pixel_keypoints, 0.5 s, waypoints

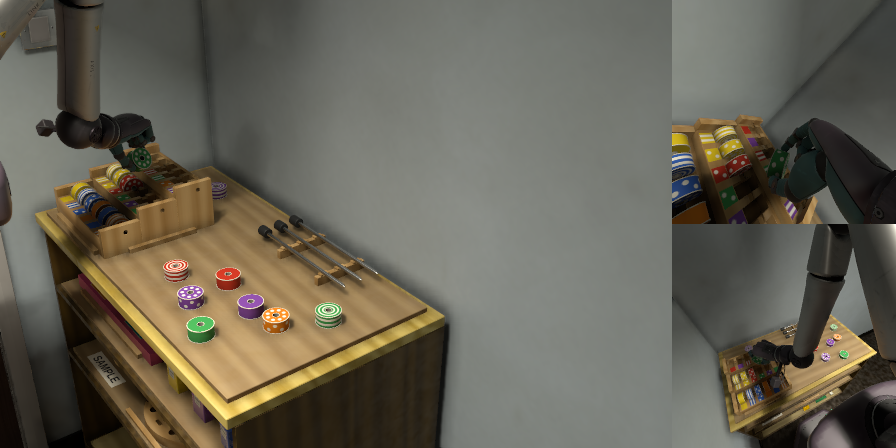R -410 -141 1604, 16 59 79, 20 -81 56, 26, tips 15 18 124, 15 74 126, 7 45 66, -10 42 59, -21 41 53. Base. Camera 784, 0 -89 -46

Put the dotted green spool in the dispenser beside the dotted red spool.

R289348513297415517307401510t500507499i501493499m500500500r500500500l500500500 B500500500
